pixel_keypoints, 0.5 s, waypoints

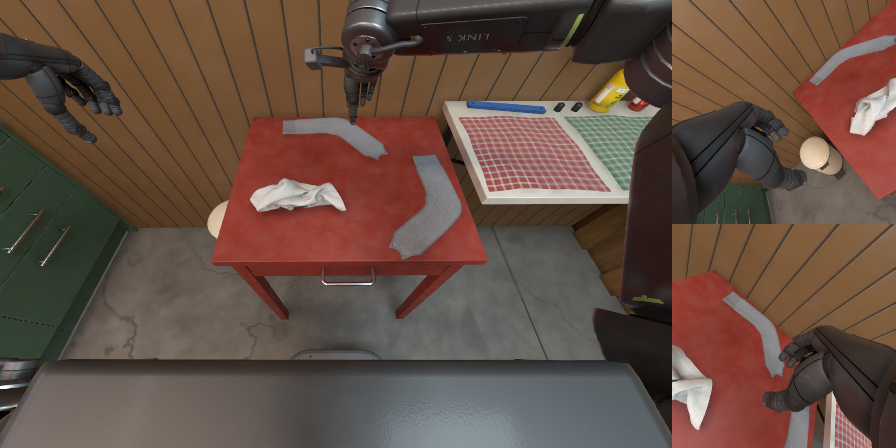R 33 -229 486, 0 54 84, 0 -84 54, 43, tips 13 12 105, 18 68 106, 3 67 105, -10 67 102, -23 69 92. L -330 -144 336, 0 54 84, 0 84 -54, 50, tips 13 -9 105, 18 -71 106, 3 -71 105, -10 -70 102, -23 -71 92. Base. Head 0 57. Camera 1351, 0 -54 -84

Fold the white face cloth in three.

R520224498517342502516317495t500501500i500497500m500498500r500499500l500499500 L162178494252364505275326488t500492500i500506500m500505500r500501500l500502500 B500500500 E500500
